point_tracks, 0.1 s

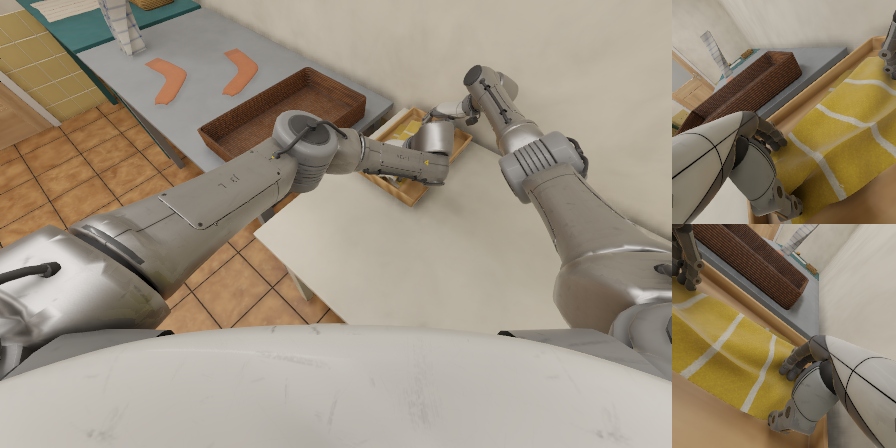R 354 -316 865, 2 47 88, -72 -61 34, 54, tips 13 16 134, 25 87 135, 7 86 135, -11 86 132. L 176 -179 786, 3 47 88, 67 65 -36, 78, tips 11 -4 134, 25 -98 135, 7 -99 136, -11 -98 132. Base. Head 0 60. Camera 619, 0 -49 -87
0: (446.1, 105.0, 0.759)
1: (442.2, 140.2, 0.852)
2: (424.6, 130.2, 0.877)
3: (0.013, 0.016, 0.134)
4: (0.025, 0.087, 0.135)
5: (0.007, 0.086, 0.135)
6: (-0.011, 0.086, 0.132)
10: (396.2, 139.9, 0.680)
11: (400.4, 176.8, 0.769)
12: (377.9, 160.0, 0.804)
13: (0.011, -0.004, 0.134)
14: (0.025, -0.098, 0.135)
15: (0.007, -0.099, 0.136)
16: (-0.011, -0.098, 0.132)
base: (0.000, 0.000, 0.000)
head: (0.001, 1.052)

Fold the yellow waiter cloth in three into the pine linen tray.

0: (445.8, 105.8, 0.761)
1: (441.9, 140.8, 0.854)
2: (424.4, 130.9, 0.879)
5: (0.007, 0.086, 0.136)
10: (396.0, 140.0, 0.682)
11: (400.6, 177.0, 0.770)
12: (377.8, 160.2, 0.806)
13: (0.011, -0.004, 0.133)
15: (0.006, -0.100, 0.136)
base: (0.000, 0.000, 0.001)
head: (0.000, 1.052)
